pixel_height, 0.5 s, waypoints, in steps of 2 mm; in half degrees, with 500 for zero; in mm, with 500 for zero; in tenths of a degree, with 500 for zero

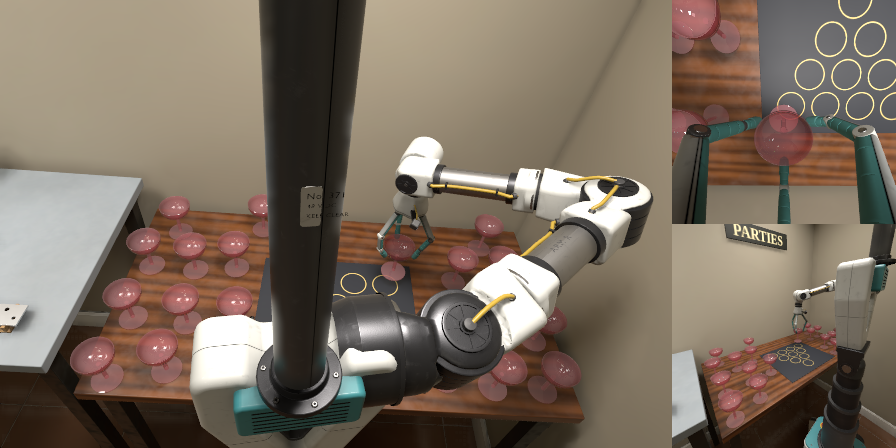R 229 839 771, 0 100 1, -86 0 51, 74, tips 0 -43 199, 37 21 199, -38 22 199. Base. Camera 1733, 5 70 71, 100 -7 0

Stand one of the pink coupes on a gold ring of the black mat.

R393254445499500501485t500504499i496497499m505496499 B500500500
